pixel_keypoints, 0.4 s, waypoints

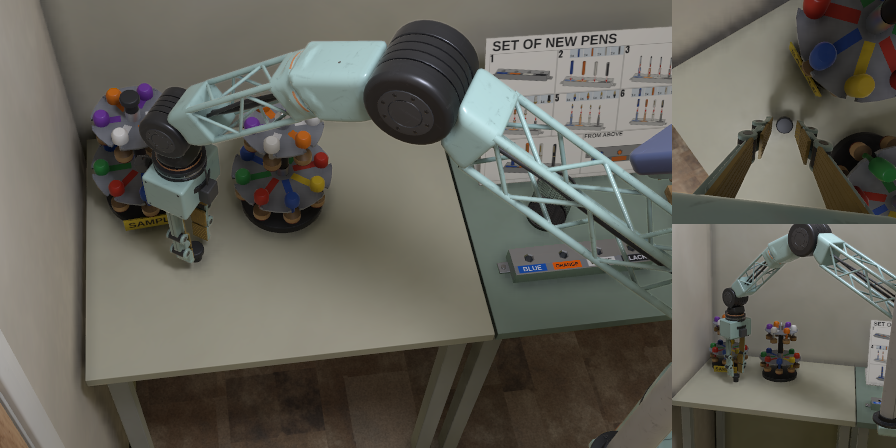R -271 31 1730, -4 57 82, 44 -73 53, 46. Camera 2296, 5 -57 -82

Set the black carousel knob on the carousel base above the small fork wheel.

R352476509349550509367512509
